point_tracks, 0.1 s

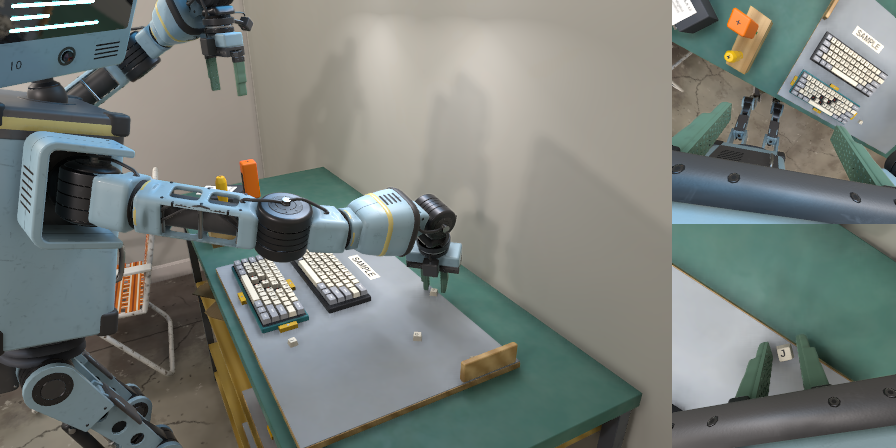R 223 137 1133, 16 73 66, 94 11 -34, 28. L -252 -319 1174, 6 90 43, 66 29 -70, 110. Base. Camera 1516, -5 -90 -43
0: (432.6, 246.7, 1.053)
1: (423.6, 282.4, 1.141)
2: (444.7, 285.5, 1.125)
10: (219.2, 31.9, 1.122)
11: (241.9, 89.4, 1.128)
12: (213.5, 84.0, 1.219)
base: (0.000, 0.000, 0.000)

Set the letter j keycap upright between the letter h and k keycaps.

0: (432.2, 246.6, 1.053)
1: (427.1, 282.9, 1.138)
2: (440.3, 284.8, 1.128)
10: (219.3, 32.0, 1.123)
11: (241.9, 89.5, 1.128)
12: (213.5, 84.0, 1.219)
